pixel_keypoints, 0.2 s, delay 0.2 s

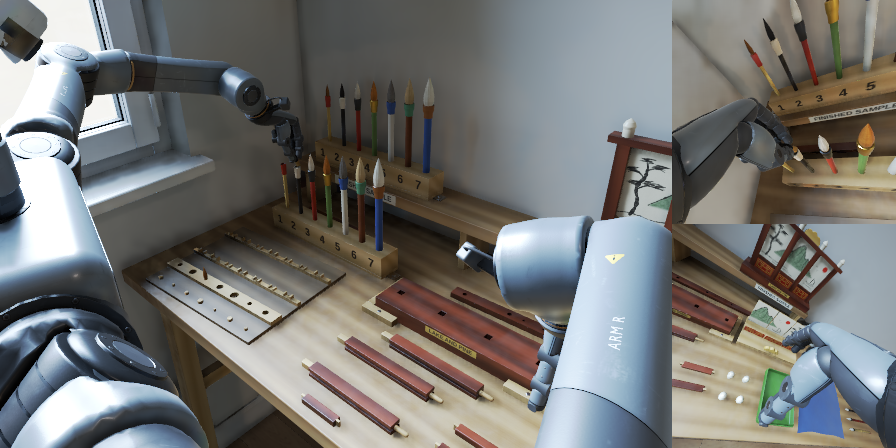R 260 165 597, 5 87 49, 87 -28 41, 96, tips 17 -13 122, 29 106 123, 6 107 125, -18 107 121. L -101 -163 1313, 22 87 45, -35 50 -80, 1, tips 17 -39 123, 25 -58 125, 6 -54 124, -14 -43 56. Base. Camera 711, -5 -87 -49

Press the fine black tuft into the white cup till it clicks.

R760591499t500500500 L446324498454399504456395499t502487495i499509497m500504497r500500500 B500500500
